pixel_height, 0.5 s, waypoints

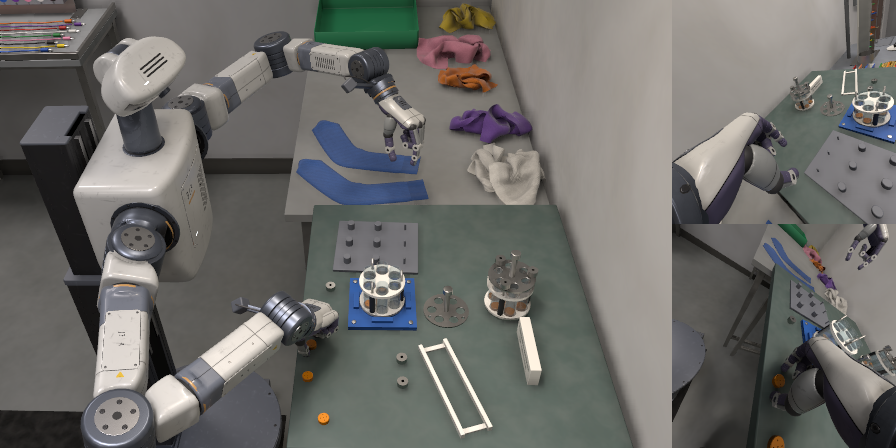R -92 1054 879, 2 100 3, 38 -3 93, 20, tips 15 22 125, 15 72 126, 6 44 74, -10 41 66, -22 39 60. L 116 887 1265, -1 95 -31, -80 18 57, 23, tips 15 -21 124, 15 -74 126, 7 -43 74, -10 -40 66, -22 -39 60. Camera 1069, -3 65 76, 100 4 0

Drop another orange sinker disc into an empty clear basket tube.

R310341015500500500480t500509500i501486500m500500500r500500499l500500500 L402157182500500500501t500500500i500500500m499499500l500500500
